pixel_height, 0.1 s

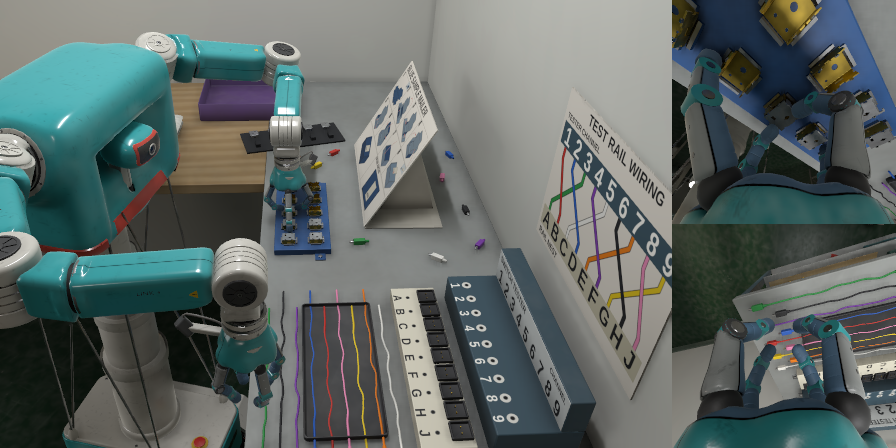R -111 703 580, -1 100 1, 83 0 56, 33, tips 0 -23 123, 22 0 123, 0 23 123, -23 0 123. L -102 841 1238, 0 100 -1, 100 0 7, 24, tips 0 20 111, 80 0 119, 0 -17 110, -79 0 120. Base. Camera 870, 1 58 82, 100 -2 0

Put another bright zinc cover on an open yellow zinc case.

R250387167500500500501t500500500i500500500m500500500r501500500 L288209029500500500485t500497499i499500500m500505498r500500500 B500500500
